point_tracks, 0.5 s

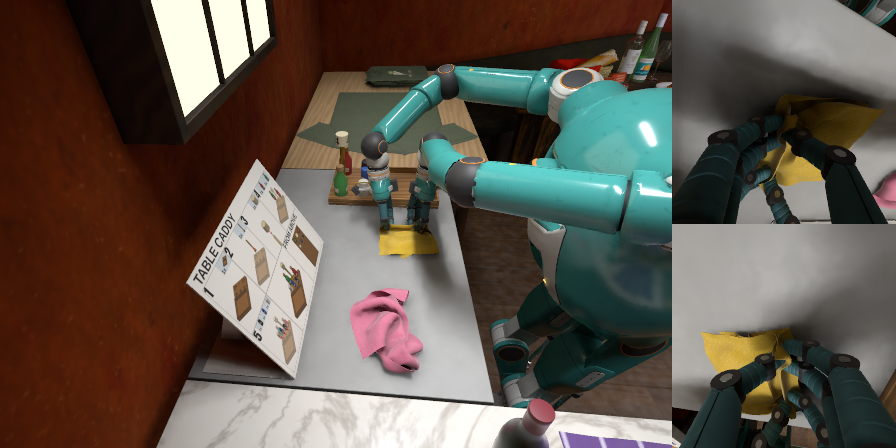R 148 1 1119, 20 88 43, 15 -46 87, 0, tips 0 -6 145, 12 7 145, -12 5 146. L 231 3 1112, -10 87 47, 18 48 -86, 0, tips 0 5 145, 12 -9 146, -12 -8 147. Base. Camera 711, -4 -79 -61
0: (379.8, 185.2, 1.068)
1: (385.9, 225.1, 1.111)
2: (386.2, 221.9, 1.128)
3: (0.000, -0.006, 0.145)
4: (0.012, 0.007, 0.145)
5: (-0.012, 0.005, 0.146)
10: (424.0, 185.4, 1.055)
11: (416.7, 225.6, 1.103)
12: (414.2, 222.2, 1.121)
13: (0.000, 0.005, 0.145)
14: (0.012, -0.009, 0.146)
15: (-0.012, -0.008, 0.147)
base: (0.000, 0.000, 0.000)

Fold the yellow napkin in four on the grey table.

0: (379.6, 185.1, 1.067)
1: (385.7, 225.1, 1.110)
2: (385.9, 221.9, 1.127)
3: (0.000, 0.008, 0.138)
4: (0.012, 0.000, 0.142)
5: (-0.012, -0.007, 0.141)
10: (424.2, 185.3, 1.055)
11: (418.4, 227.3, 1.095)
12: (413.4, 220.5, 1.129)
13: (0.000, 0.019, 0.146)
14: (0.012, -0.019, 0.147)
15: (-0.012, -0.018, 0.146)
